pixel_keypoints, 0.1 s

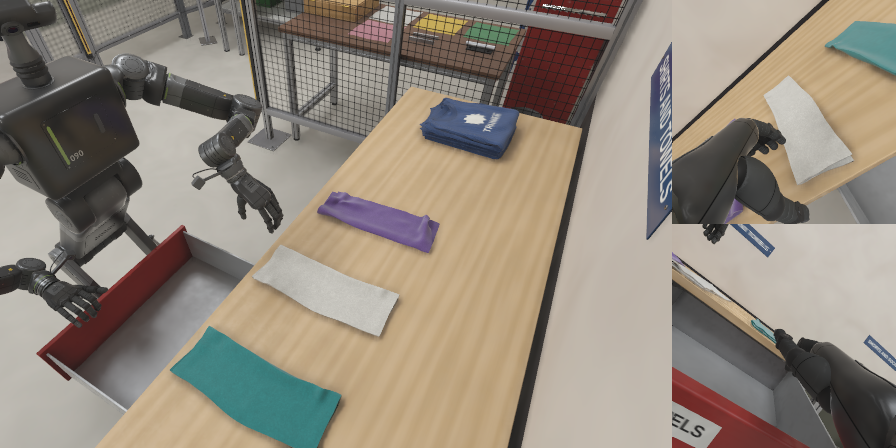R -664 251 1120, 59 74 31, 65 -21 -73, 0, tips 65 95 80, 23 80 105, 5 84 111, -13 78 106, -37 100 104. L -217 -6 1123, 0 70 72, -87 -35 34, 83, tips 15 3 124, 21 -96 125, 4 -96 125, -13 -96 122, -28 -97 106. Base. Camera 1761, 0 -69 -72

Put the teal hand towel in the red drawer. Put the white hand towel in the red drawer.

R235595475268640479270640479t500501499i500500500m500500500r500500500l500500500 L418451497410490497440509497t500500500i500500500m500500500r500500500l500500500 B500500500
